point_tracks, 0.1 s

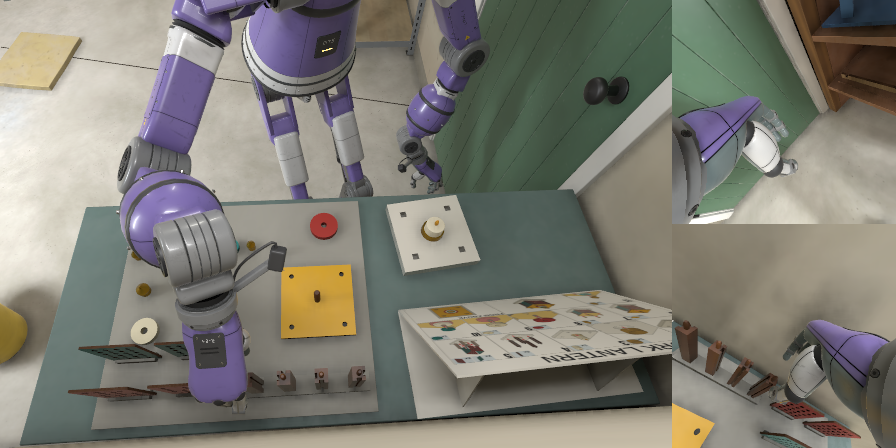R -127 206 525, -2 46 89, 7 88 -46, 32, tips 15 14 124, 15 79 125, 6 44 74, -10 40 66. L 295 -125 1317, -10 44 89, -96 -26 2, 40, tips 15 -19 124, 21 -74 125, 4 -74 125, -12 -75 122. Base. Camera 1572, 2 -46 -89
0: (220.4, 361.1, 0.419)
1: (242.4, 354.1, 0.537)
2: (240.9, 394.7, 0.513)
3: (0.015, 0.014, 0.124)
4: (0.015, 0.079, 0.125)
5: (0.006, 0.044, 0.074)
6: (-0.010, 0.040, 0.066)
10: (432.8, 166.4, 1.210)
11: (412.7, 184.2, 1.318)
12: (429.7, 188.8, 1.316)
13: (0.015, -0.019, 0.124)
14: (0.021, -0.074, 0.125)
15: (0.004, -0.074, 0.125)
16: (-0.012, -0.075, 0.122)
base: (0.000, 0.000, 0.000)

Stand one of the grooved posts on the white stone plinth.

0: (216.3, 364.2, 0.418)
1: (239.0, 356.9, 0.536)
2: (237.3, 398.0, 0.512)
3: (0.015, 0.015, 0.124)
4: (0.015, 0.080, 0.125)
6: (-0.010, 0.040, 0.065)
15: (0.004, -0.075, 0.125)
